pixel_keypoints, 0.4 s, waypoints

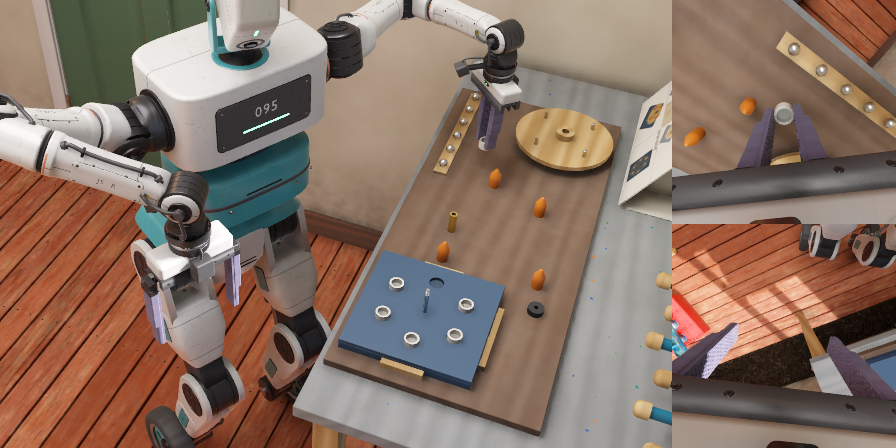R -229 150 1485, -4 73 68, 79 -40 47, 128. L 331 -188 1992, -3 73 69, -37 -65 67, 26. Base. Camera 1312, 4 -73 -68

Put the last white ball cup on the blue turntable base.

R356558500 L646343460634403460642419462 B500500500
